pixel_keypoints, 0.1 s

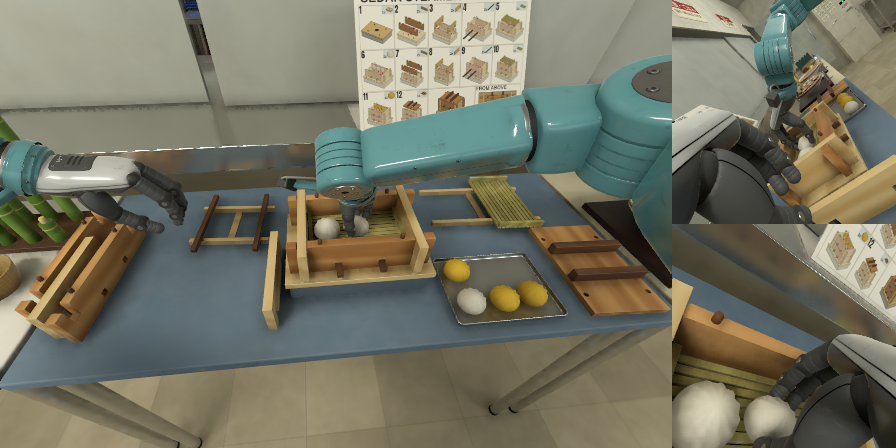R 39 -3 551, 0 71 70, 42 -64 65, 33, tips 15 23 124, 24 71 125, 6 71 125. L -250 -5 418, 39 57 72, -88 47 10, 20, tips 15 -29 124, 23 -64 125, 7 -64 126. Base. Head -5 45. Camera 496, 0 -71 -70

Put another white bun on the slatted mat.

R522419500515507509523487492t500507498i500498499m500495499 L246404500320501499340484500i500500500m500500500 B500500500 E500500
